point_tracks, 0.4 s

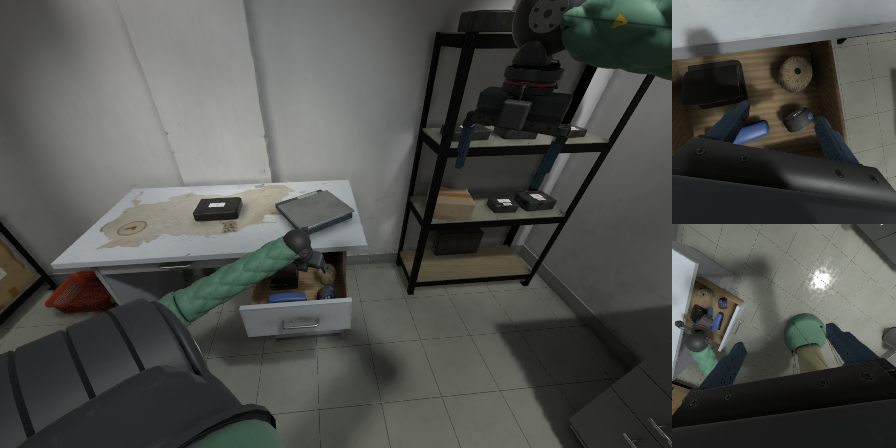R 273 -92 457, 0 81 58, 77 37 -52, 110. L -89 160 996, 15 48 87, 95 16 -25, 90. Camera 876, 0 -81 -58
0: (524.5, 91.3, 0.388)
1: (457.3, 159.4, 0.491)
2: (540.5, 179.8, 0.423)
10: (302.7, 253.9, 0.892)
11: (325.0, 269.2, 0.982)
12: (297.2, 263.2, 1.009)

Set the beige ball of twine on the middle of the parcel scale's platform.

0: (524.6, 91.2, 0.387)
1: (457.4, 159.4, 0.491)
2: (540.5, 179.8, 0.423)
10: (307.1, 258.2, 0.947)
11: (330.1, 272.6, 1.029)
12: (306.1, 263.2, 1.073)
